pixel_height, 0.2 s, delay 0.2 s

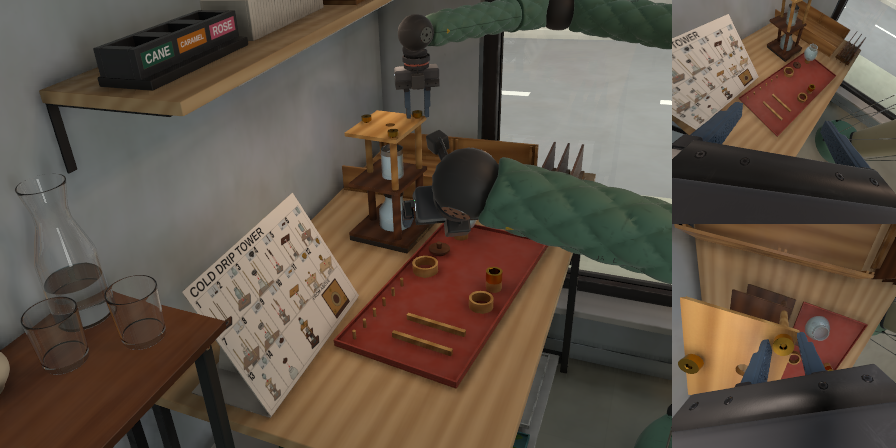R 164 592 1635, 0 100 0, 100 0 -2, 37. L 129 496 891, -2 64 77, 100 0 3, 110. Camera 927, -4 49 87, 100 9 0

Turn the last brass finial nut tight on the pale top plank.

R417111336500397500473 L445215431
